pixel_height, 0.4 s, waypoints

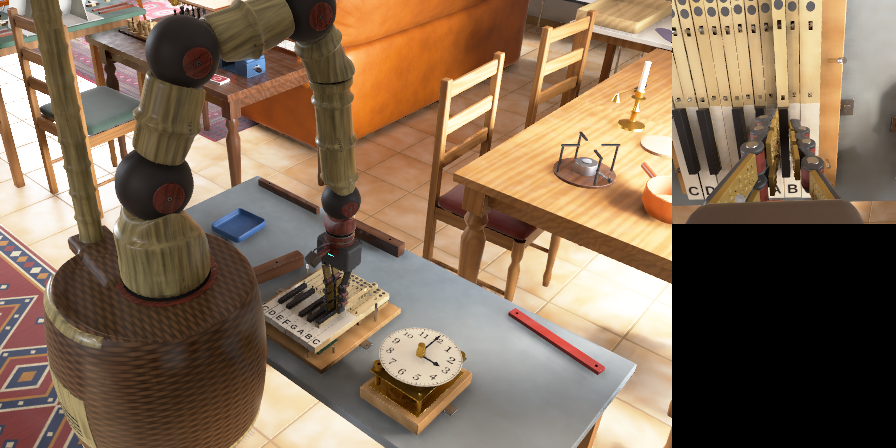R 21 1020 1239, -1 100 1, 74 2 -67, 10. Base. Camera 1095, 1 54 84, 100 -2 0

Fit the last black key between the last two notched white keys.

R336305067500500500490 B500500500
